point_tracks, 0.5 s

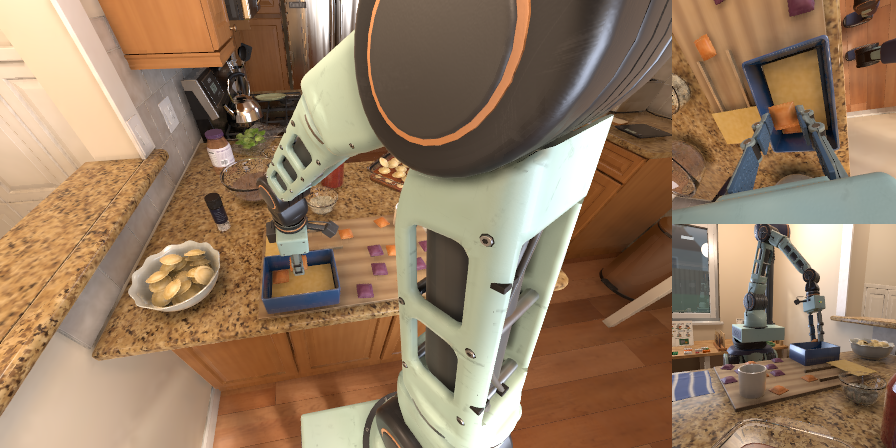R -98 93 654, -4 55 83, 16 83 -54, 42. Base. Camera 1552, 0 -73 -68
0: (292.5, 235.5, 0.554)
1: (296.1, 248.6, 0.671)
2: (298.0, 270.4, 0.637)
base: (0.000, 0.000, 0.000)

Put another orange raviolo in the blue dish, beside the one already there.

0: (294.2, 243.6, 0.584)
1: (297.4, 255.1, 0.700)
2: (299.2, 275.6, 0.668)
